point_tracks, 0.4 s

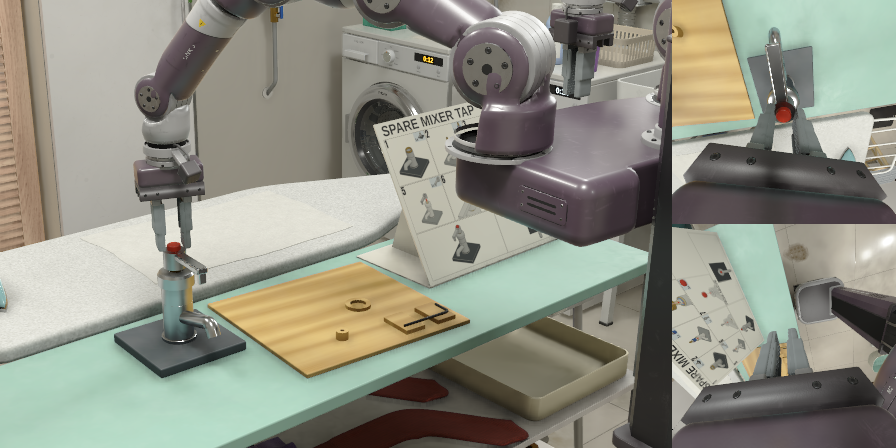R 391 -221 1725, 1 93 36, 58 29 -77, 14. L -243 23 1588, 1 93 36, -95 12 -29, 27. Base. Camera 1621, 0 -94 -35
0: (581.2, 12.5, 1.682)
1: (567.9, 84.8, 1.738)
2: (583.8, 88.8, 1.712)
10: (167.1, 162.0, 1.545)
11: (156.6, 240.6, 1.582)
12: (187.6, 236.8, 1.595)
base: (0.000, 0.000, 0.000)

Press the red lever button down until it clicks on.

0: (581.2, 12.5, 1.682)
1: (567.9, 84.8, 1.738)
2: (583.7, 88.8, 1.712)
10: (167.9, 157.0, 1.543)
11: (157.2, 235.7, 1.580)
12: (188.2, 232.0, 1.593)
